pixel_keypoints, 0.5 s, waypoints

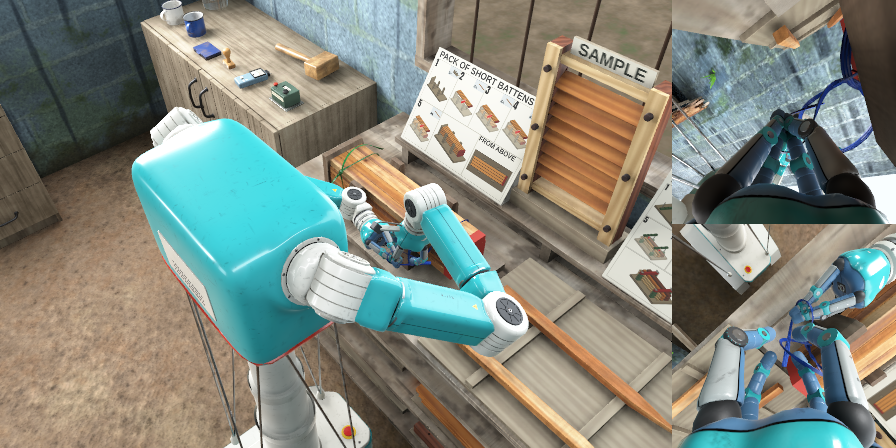R 166 69 1434, -8 53 84, 71 -56 42, 30, tips 0 -22 123, 21 0 123, 0 22 123, -21 0 123. L 151 92 1519, 50 69 -52, 82 -20 53, 0, tips 0 3 124, 7 0 128, 0 -5 127, -7 0 128. Base. Camera 2093, -6 -70 -71

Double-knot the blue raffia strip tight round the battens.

R596528478570562487584537487t500500500i500500500m500500500r499500500 L533504500t500483489i468500481m500529482r530500482
